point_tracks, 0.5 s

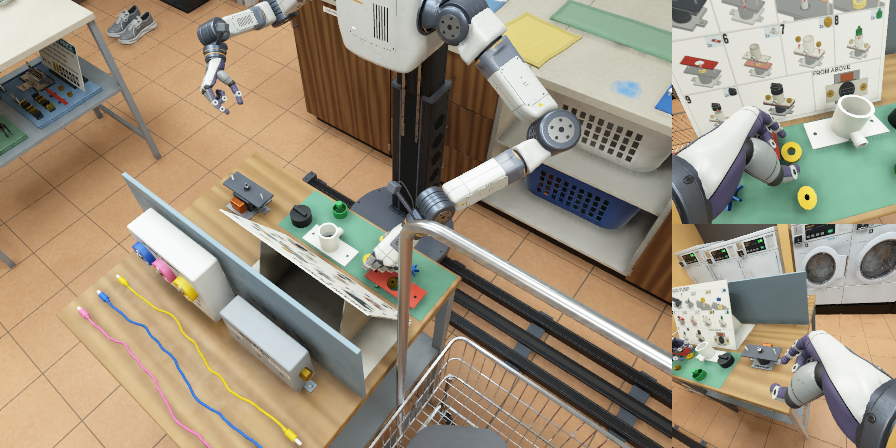R -295 -337 1498, 61 77 20, -65 63 -42, 21, tips 15 22 124, 15 72 125, 6 43 75, -10 40 67, -21 39 60. L 93 84 1338, -34 32 88, 56 -68 47, 31, tips 15 -15 124, 15 -78 126, 6 -44 74, -10 -40 66, -22 -39 60. Base. Camera 1146, -8 -60 -79
0: (203.3, 69.7, 1.475)
1: (236.6, 100.6, 1.507)
2: (225.8, 108.4, 1.490)
3: (0.015, 0.022, 0.124)
4: (0.015, 0.072, 0.125)
5: (0.006, 0.043, 0.075)
6: (-0.010, 0.040, 0.067)
7: (-0.021, 0.039, 0.060)
10: (392.1, 242.3, 1.232)
11: (376.8, 249.0, 1.350)
12: (366.2, 263.2, 1.327)
13: (0.015, -0.015, 0.124)
14: (0.015, -0.078, 0.126)
15: (0.006, -0.044, 0.074)
16: (-0.010, -0.040, 0.066)
17: (-0.022, -0.039, 0.060)
base: (0.000, 0.000, 0.000)

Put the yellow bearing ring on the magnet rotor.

0: (203.3, 69.6, 1.475)
1: (236.7, 100.4, 1.507)
2: (225.9, 108.3, 1.490)
3: (0.015, 0.021, 0.124)
4: (0.015, 0.073, 0.125)
5: (0.006, 0.044, 0.074)
6: (-0.010, 0.040, 0.066)
10: (389.8, 245.0, 1.245)
11: (375.1, 251.2, 1.363)
12: (364.4, 265.4, 1.340)
17: (-0.021, -0.039, 0.059)
